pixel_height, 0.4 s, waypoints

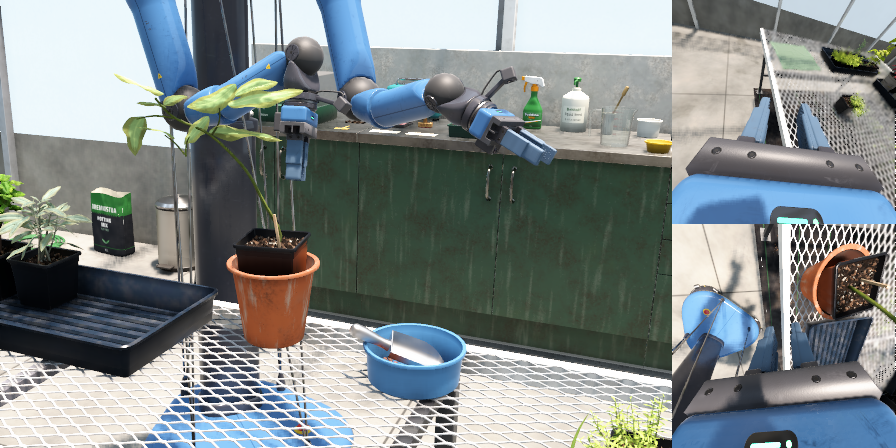R -73 298 1396, -6 96 -26, -21 -27 -94, 22. L 355 233 1269, 68 39 -62, -63 -11 -77, 40. Camera 553, 0 27 96, 100 -1 0

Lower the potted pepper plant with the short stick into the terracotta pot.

done
